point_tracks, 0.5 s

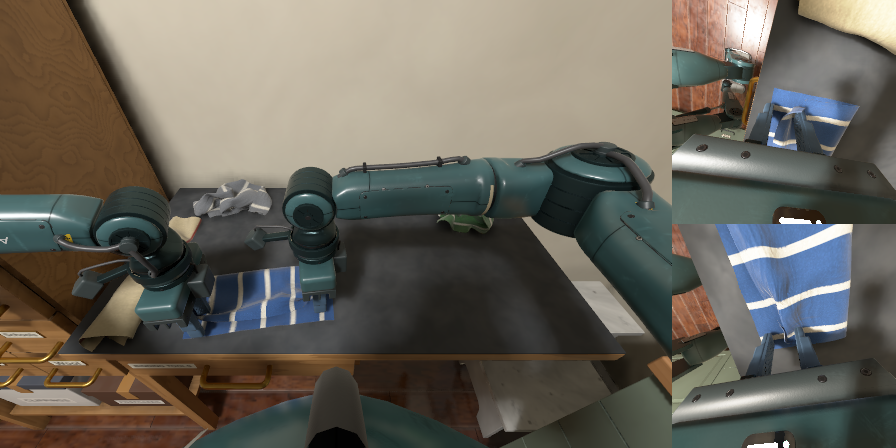R -29 125 472, 1 75 67, -13 -66 74, 30. L -220 153 439, 0 75 66, -12 -66 74, 30. Base. Head 0 42. Camera 1290, 0 -74 -67
0: (313.9, 247.5, 0.392)
1: (319.3, 307.9, 0.453)
2: (316.8, 283.2, 0.490)
10: (167.8, 271.0, 0.359)
11: (202.0, 304.3, 0.457)
12: (194.1, 332.9, 0.420)
base: (0.000, 0.000, 0.000)
head: (0.001, 0.735)

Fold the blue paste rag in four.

0: (313.7, 247.5, 0.386)
1: (319.2, 308.8, 0.448)
2: (316.7, 283.7, 0.485)
10: (165.8, 270.7, 0.355)
11: (200.8, 304.5, 0.453)
12: (192.7, 333.4, 0.416)
